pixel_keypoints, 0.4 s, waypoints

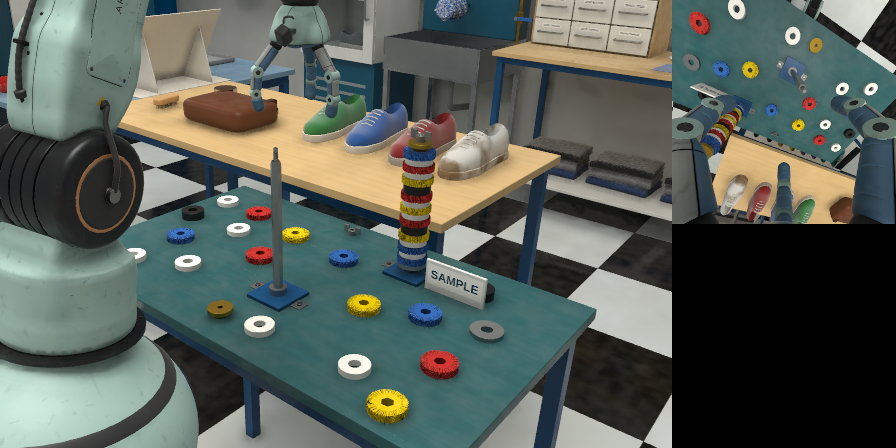R -58 -197 1077, -3 91 41, -73 -29 61, 116, tips 0 -67 146, 57 33 147, -57 33 147. Base. Camera 612, 2 -91 -41

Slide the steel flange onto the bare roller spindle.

R508267490529392495486369486t500511500i483491500m517491500 B500500500
